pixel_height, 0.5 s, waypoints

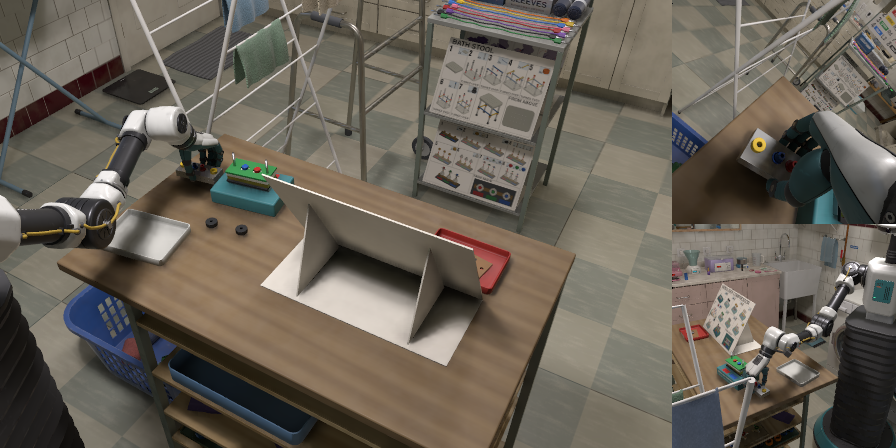R -346 953 1324, 0 100 -1, 36 1 93, 42, tips 15 17 124, 21 74 125, 4 74 126, -12 74 122, -28 70 109. Base. Camera 993, 0 65 76, 100 1 0

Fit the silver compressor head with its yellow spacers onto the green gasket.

R213139141500500500484t500510498i500495499m501495499r500498499l500500500
